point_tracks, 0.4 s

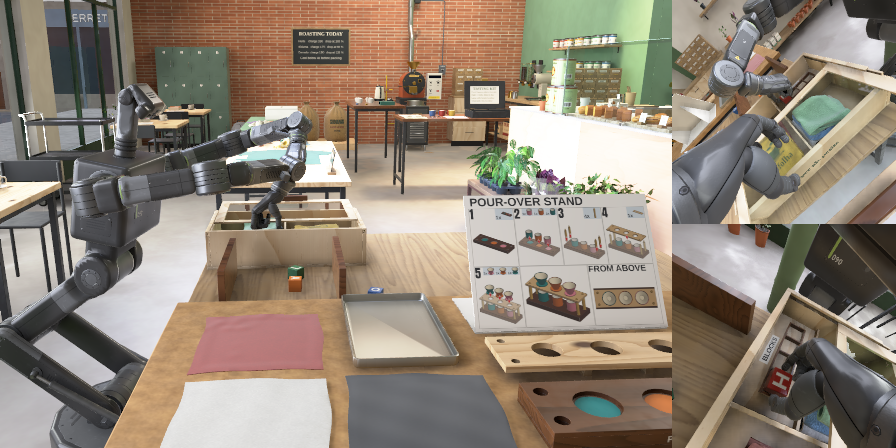R -212 33 1823, 16 99 6, -99 16 -3, 26, tips 16 18 124, 15 75 125, 6 44 74, -10 40 66, -22 39 60. L -158 -146 2053, 0 97 26, 12 -26 96, 50, tips 15 -14 124, 23 -79 125, 6 -79 125, -10 -40 66, -21 -39 60. Base. Camera 1391, 0 -97 -26
0: (260.8, 195.7, 1.815)
1: (274.4, 232.5, 1.823)
2: (259.8, 234.9, 1.822)
3: (0.016, 0.018, 0.124)
4: (0.015, 0.075, 0.125)
5: (0.006, 0.044, 0.074)
6: (-0.010, 0.040, 0.066)
7: (-0.022, 0.039, 0.060)
10: (289.5, 147.3, 2.021)
11: (292.0, 179.5, 2.086)
12: (288.1, 183.3, 2.019)
13: (0.015, -0.014, 0.124)
14: (0.023, -0.079, 0.125)
15: (0.006, -0.079, 0.125)
16: (-0.010, -0.040, 0.066)
17: (-0.021, -0.039, 0.060)
base: (0.000, 0.000, 0.000)

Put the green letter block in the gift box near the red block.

0: (260.0, 178.5, 1.802)
1: (273.7, 215.7, 1.810)
2: (258.9, 218.0, 1.809)
3: (0.016, 0.019, 0.124)
7: (-0.021, 0.039, 0.060)
10: (289.1, 147.3, 2.018)
11: (291.7, 179.5, 2.083)
12: (287.7, 183.3, 2.016)
